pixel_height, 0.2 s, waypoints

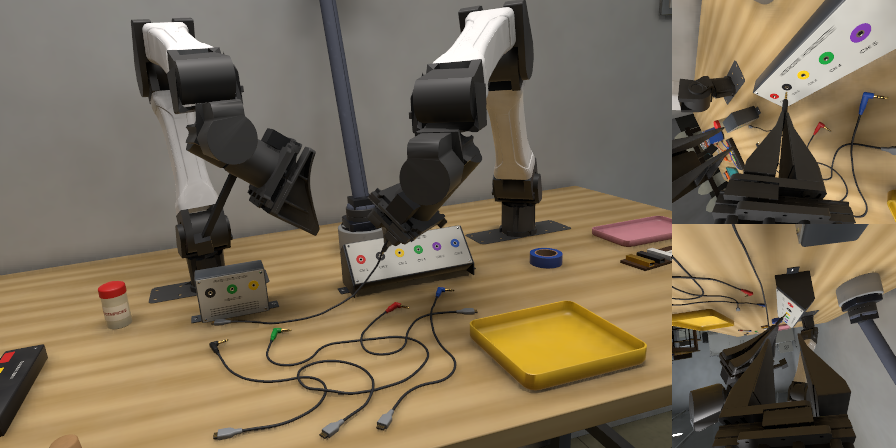R -60 201 690, 74 59 33, -40 0 91, 35. L 62 239 710, -55 75 37, 61 66 -44, 3. Camera 329, -2 28 96, 100 9 0

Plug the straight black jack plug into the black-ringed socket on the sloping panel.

R305225129500502500500 L390239089499498500497
